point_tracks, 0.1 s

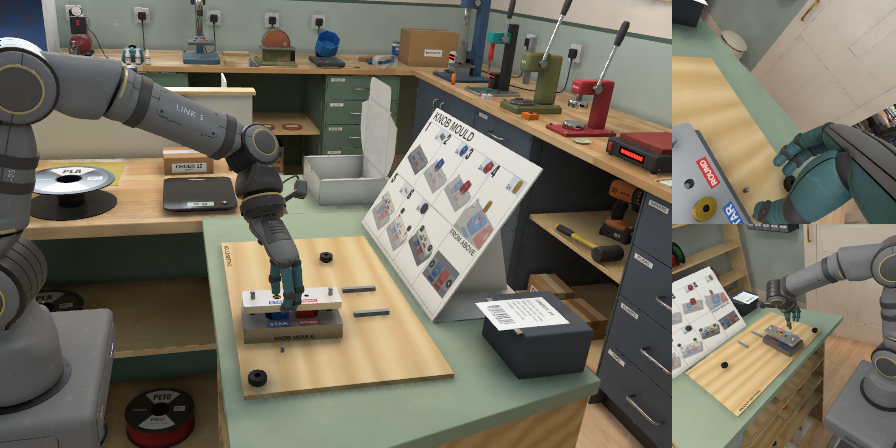R -77 104 883, -6 92 39, 43 38 -82, 37, tips 12 13 105, 20 63 106, 5 64 106. Base. Camera 1398, 5 -92 -39
0: (284.2, 218.4, 0.836)
1: (274.6, 285.9, 0.907)
2: (289.0, 304.8, 0.860)
3: (0.012, 0.013, 0.105)
4: (0.020, 0.063, 0.106)
5: (0.005, 0.064, 0.106)
base: (0.000, 0.000, 0.000)

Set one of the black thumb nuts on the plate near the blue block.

0: (266.9, 246.0, 0.786)
1: (256.7, 318.4, 0.848)
2: (275.9, 332.8, 0.818)
3: (0.013, 0.025, 0.103)
4: (0.020, 0.056, 0.105)
5: (0.005, 0.058, 0.104)
